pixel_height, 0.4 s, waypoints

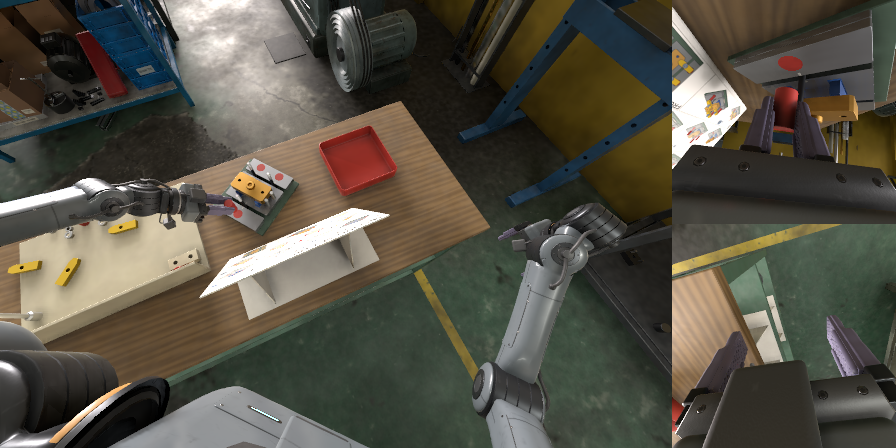R 475 650 168, 0 100 0, 36 0 -93, 94. L -322 685 324, 66 71 25, -35 0 94, 25. Base. Camera 776, 0 93 36, 100 0 0

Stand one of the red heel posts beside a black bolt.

R516253126 L231209063500500500475 B500500500
